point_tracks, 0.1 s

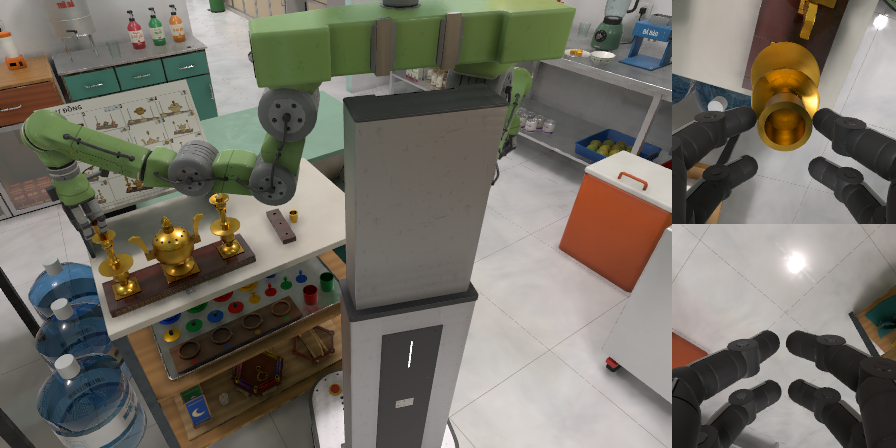R 509 -231 1420, 8 62 78, -97 -12 20, 3, tips 19 -10 146, 18 10 146, -18 10 147, -18 -10 147. L -593 8 1080, 3 79 61, 73 40 -55, 35, tips 18 25 147, 18 -26 147, -18 -26 146, -18 25 146. Base. Camera 901, -3 -79 -61
0: (503.2, 120.1, 1.326)
1: (499.1, 150.7, 1.417)
2: (491.4, 150.0, 1.422)
3: (0.019, -0.010, 0.146)
4: (0.018, 0.010, 0.146)
5: (-0.018, 0.010, 0.147)
6: (-0.018, -0.010, 0.147)
10: (70.3, 184.6, 1.006)
11: (94.5, 231.1, 1.065)
12: (84.8, 221.9, 1.095)
13: (0.018, 0.025, 0.147)
14: (0.018, -0.026, 0.147)
15: (-0.018, -0.026, 0.146)
16: (-0.018, 0.025, 0.146)
base: (0.000, 0.000, 0.000)

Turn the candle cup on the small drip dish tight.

0: (503.2, 120.1, 1.327)
1: (499.1, 150.7, 1.418)
2: (491.4, 150.0, 1.422)
3: (0.019, -0.010, 0.147)
5: (-0.018, 0.010, 0.146)
10: (71.6, 185.4, 1.004)
11: (97.9, 230.0, 1.068)
12: (83.8, 224.7, 1.086)
13: (0.018, 0.022, 0.147)
14: (0.018, -0.022, 0.146)
15: (-0.018, -0.022, 0.146)
16: (-0.018, 0.022, 0.146)
